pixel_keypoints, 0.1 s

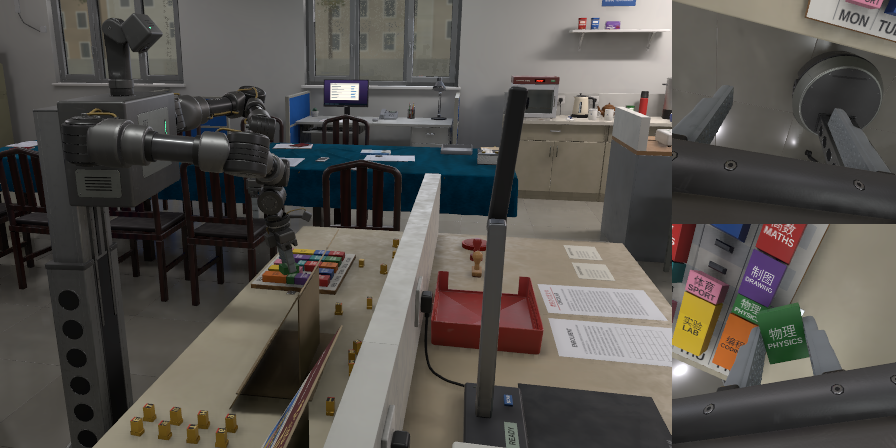R -135 119 1747, 19 91 37, 45 25 -86, 37. L -257 -45 2096, 1 96 27, -21 27 -94, 95. Base. Camera 678, 0 -96 -28

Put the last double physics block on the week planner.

R453497535463549527463557529 L423428500419486500430473500 B500500500
